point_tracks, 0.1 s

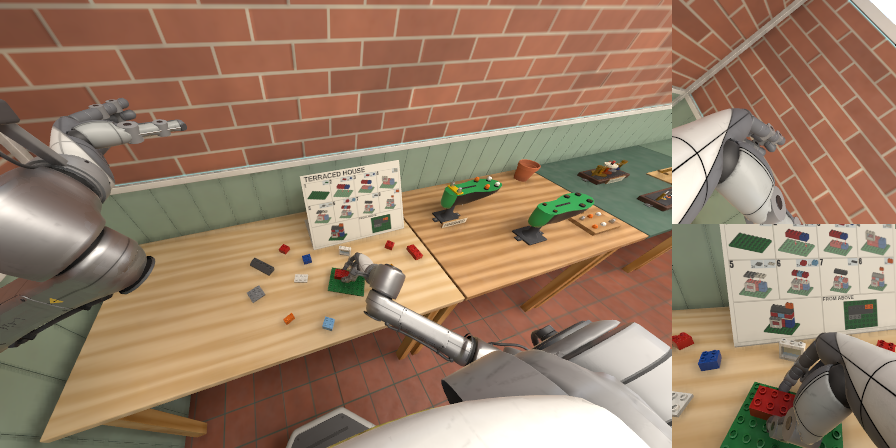R 32 177 807, -55 53 65, 17 -69 71, 18, tips 15 27 134, 17 73 136, 7 48 68, -11 46 60. L -300 -172 356, 41 -65 64, 91 29 -29, 104, tips 9 10 133, 25 -112 135, 6 -113 135, -11 -113 131. Camera 723, 0 -72 -69
0: (365.2, 257.9, 0.729)
1: (343.3, 276.8, 0.793)
2: (344.7, 267.9, 0.820)
3: (0.015, 0.027, 0.134)
4: (0.017, 0.073, 0.136)
5: (0.007, 0.048, 0.068)
6: (-0.011, 0.046, 0.060)
10: (54.2, 146.9, 0.279)
11: (173.5, 120.8, 0.338)
12: (121.4, 108.8, 0.374)
13: (0.009, 0.010, 0.133)
14: (0.025, -0.112, 0.135)
15: (0.006, -0.113, 0.135)
16: (-0.011, -0.113, 0.131)

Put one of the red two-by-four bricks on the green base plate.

0: (365.1, 252.5, 0.706)
1: (342.2, 272.5, 0.769)
2: (344.8, 261.5, 0.802)
3: (0.014, 0.019, 0.134)
4: (0.017, 0.082, 0.136)
5: (0.007, 0.047, 0.073)
6: (-0.011, 0.044, 0.066)
10: (54.3, 147.2, 0.279)
11: (173.5, 121.0, 0.338)
12: (121.4, 108.9, 0.374)
